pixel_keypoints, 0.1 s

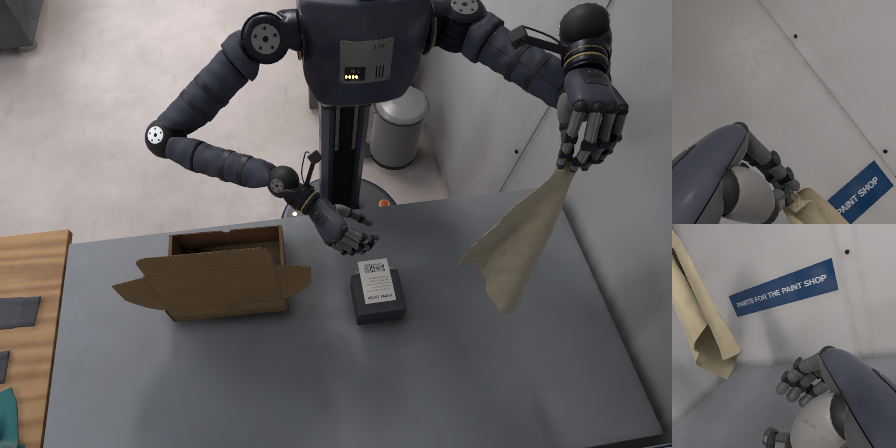R 75 15 1088, 86 23 45, 17 71 -68, 36, tips 15 22 124, 21 72 125, 4 72 125, -13 73 122, -28 75 109. L 336 -92 706, -13 95 28, 9 -27 96, 0, tips 11 -41 124, 21 -46 124, 5 -53 125, -12 -47 122, -28 -49 109. Base. Camera 1196, 3 -49 -87

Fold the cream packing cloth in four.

R490499502537495495542526491t500500500l500500500 L754268498728394496733396496t509468484i497517492m500510495r500499500l500500500 B500500500
